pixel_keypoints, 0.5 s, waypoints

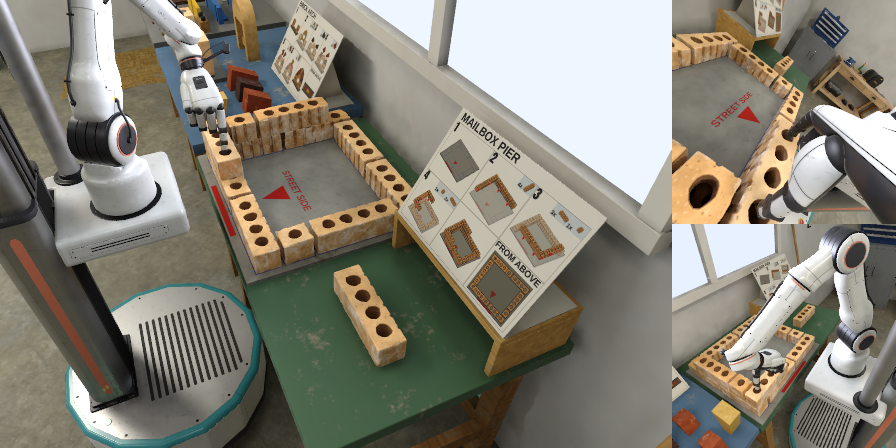R -356 -270 1488, 1 74 67, 40 61 -68, 86, tips 22 -6 176, 21 140 178, 9 63 90, -14 61 80, -32 59 73. Base. Camera 961, -1 -74 -67

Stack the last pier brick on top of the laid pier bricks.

R388312444390355450400384443t499498500i500500500m499499514r500496511l500498509 B500500500
